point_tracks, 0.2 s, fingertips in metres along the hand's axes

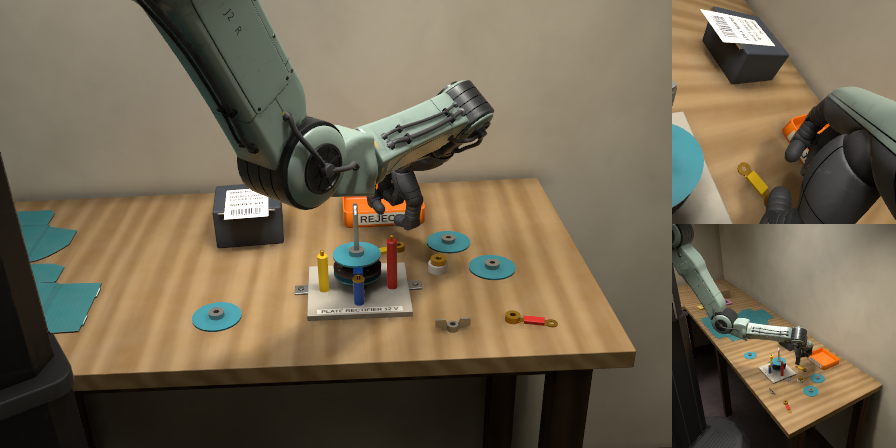R 92 -7 1303, -2 87 49, -58 -41 71, 17, tips 22 30 128, 23 81 130, 8 52 89, -14 48 80. Base. Camera 1528, -5 -88 -47
0: (393.3, 153.5, 1.244)
1: (396.6, 223.5, 1.289)
2: (382.7, 214.5, 1.316)
3 thumb: (0.022, 0.030, 0.128)
4 index: (0.023, 0.081, 0.130)
5 middle: (0.008, 0.052, 0.089)
6 ring: (-0.014, 0.048, 0.080)
base: (0.000, 0.000, 0.000)

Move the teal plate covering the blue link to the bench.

0: (388.7, 136.4, 1.209)
1: (388.7, 209.8, 1.252)
2: (375.3, 200.5, 1.279)
3 thumb: (0.023, 0.030, 0.128)
